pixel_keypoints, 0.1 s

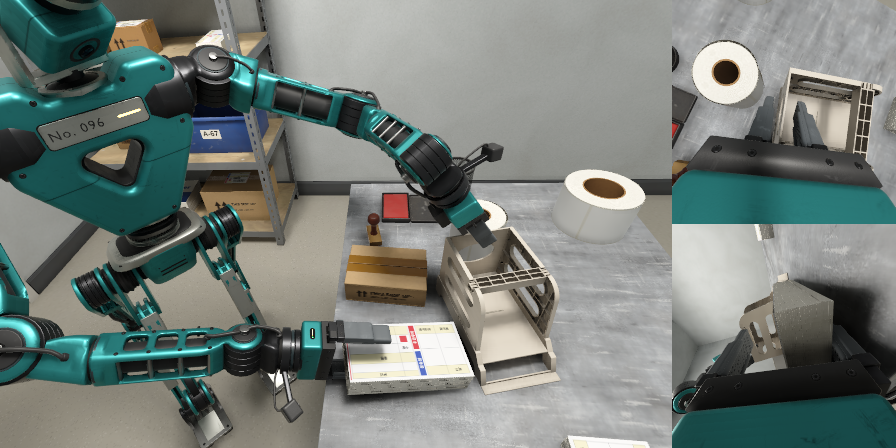R 63 209 593, 98 8 16, -16 76 63, 94. L 264 15 660, 63 53 57, 15 64 -75, 30. Camera 613, -8 -75 -65

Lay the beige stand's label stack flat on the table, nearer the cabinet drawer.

R465684499548658502530714501 L613451493
